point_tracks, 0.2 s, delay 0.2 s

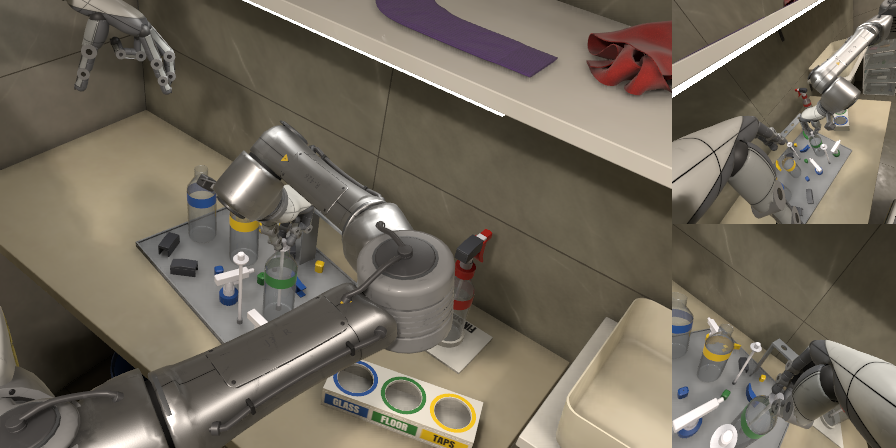R -90 26 1197, -7 70 71, 58 -55 60, 5, tips 16 38 134, 27 60 136, 7 58 135, -11 47 60. L -319 -210 1051, -10 86 50, -95 7 -32, 104, tips 9 10 133, 26 -112 135, 6 -113 135, -11 -44 72. Base. Camera 976, 10 -77 -63
0: (284.2, 186.5, 1.112)
1: (278.0, 242.3, 1.189)
2: (287.2, 234.2, 1.204)
3: (0.016, 0.038, 0.134)
4: (0.027, 0.060, 0.136)
5: (0.007, 0.058, 0.135)
6: (-0.011, 0.047, 0.060)
10: (118.5, 1.6, 0.991)
11: (79.2, 83.4, 1.031)
12: (165.0, 82.5, 1.070)
13: (0.009, 0.010, 0.133)
14: (0.026, -0.112, 0.135)
15: (0.006, -0.113, 0.135)
16: (-0.011, -0.044, 0.072)
base: (0.000, 0.000, 0.000)

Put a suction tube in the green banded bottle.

0: (284.3, 186.8, 1.112)
1: (272.6, 247.4, 1.181)
2: (292.3, 229.8, 1.213)
3: (0.014, 0.022, 0.134)
4: (0.026, 0.072, 0.136)
5: (0.007, 0.073, 0.136)
6: (-0.011, 0.044, 0.068)
10: (118.7, 1.6, 0.991)
11: (79.3, 83.3, 1.031)
12: (165.0, 82.5, 1.070)
